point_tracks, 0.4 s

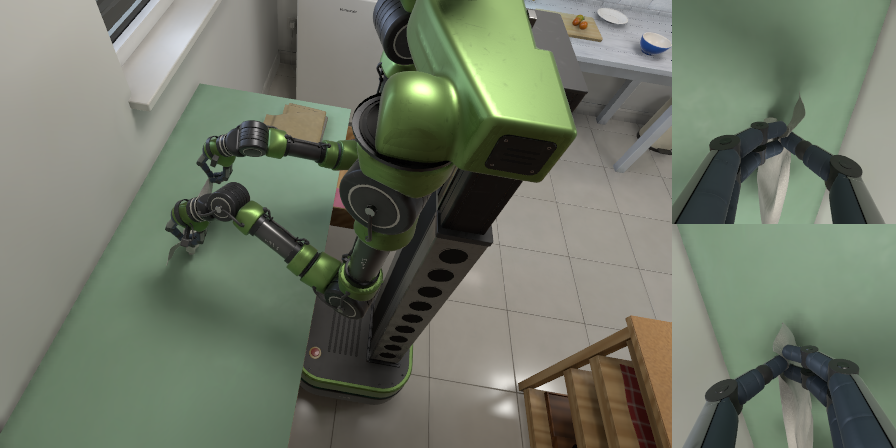R -368 -144 1181, -42 46 78, 88 41 23, 0, tips 0 -5 142, 12 7 145, -12 6 144. L -400 39 1050, -42 50 76, -90 -30 -31, 0, tips 0 5 142, 12 -6 144, -12 -7 145. Base. Camera 1190, 9 -57 -82
0: (219.0, 150.1, 1.087)
1: (208.3, 173.1, 1.179)
2: (214.7, 176.1, 1.183)
3: (0.000, -0.005, 0.142)
4: (0.012, 0.007, 0.145)
5: (-0.012, 0.006, 0.144)
10: (190.2, 214.4, 0.959)
11: (179.9, 236.5, 1.047)
12: (187.6, 238.7, 1.053)
13: (0.000, 0.005, 0.142)
14: (0.012, -0.006, 0.144)
15: (-0.012, -0.007, 0.145)
base: (0.000, 0.000, 0.000)

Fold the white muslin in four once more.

0: (234.1, 156.6, 1.105)
1: (221.3, 178.1, 1.196)
2: (227.5, 181.1, 1.201)
3: (0.000, 0.007, 0.136)
4: (0.012, -0.005, 0.140)
5: (-0.012, -0.005, 0.139)
10: (208.4, 220.3, 0.977)
11: (195.2, 241.0, 1.063)
12: (202.6, 243.2, 1.070)
13: (0.000, -0.008, 0.135)
14: (0.012, 0.004, 0.140)
15: (-0.012, 0.005, 0.139)
